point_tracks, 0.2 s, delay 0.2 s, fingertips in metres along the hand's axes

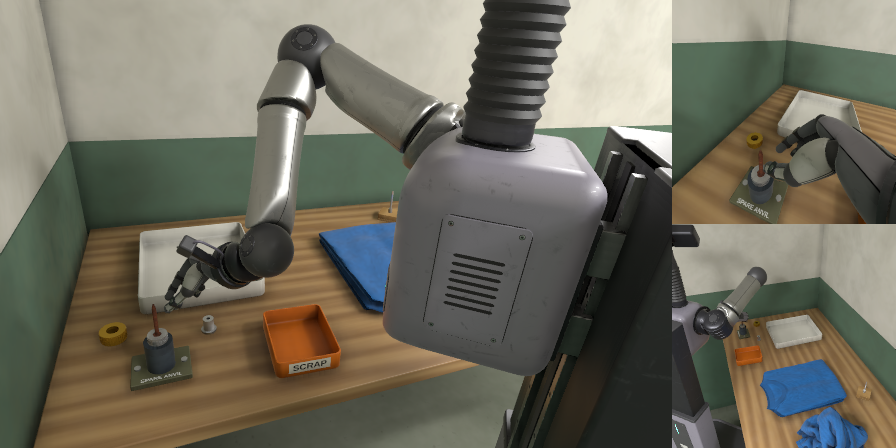R -249 114 646, -68 73 10, -33 -42 84, 8, tips 13 25 105, 13 54 105, 5 37 62, -8 34 56. Base. Camera 526, 7 -90 -43
0: (221.9, 241.2, 0.634)
1: (170.0, 304.1, 0.634)
2: (169.9, 293.5, 0.658)
3 thumb: (0.013, 0.025, 0.105)
4 index: (0.013, 0.054, 0.105)
5 middle: (0.005, 0.037, 0.062)
6 ring: (-0.008, 0.034, 0.056)
base: (0.000, 0.000, 0.000)

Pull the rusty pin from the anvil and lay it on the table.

0: (212.0, 251.2, 0.636)
1: (160.2, 314.0, 0.636)
2: (160.5, 303.1, 0.659)
3 thumb: (0.013, 0.024, 0.105)
4 index: (0.012, 0.054, 0.105)
6 ring: (-0.008, 0.034, 0.055)
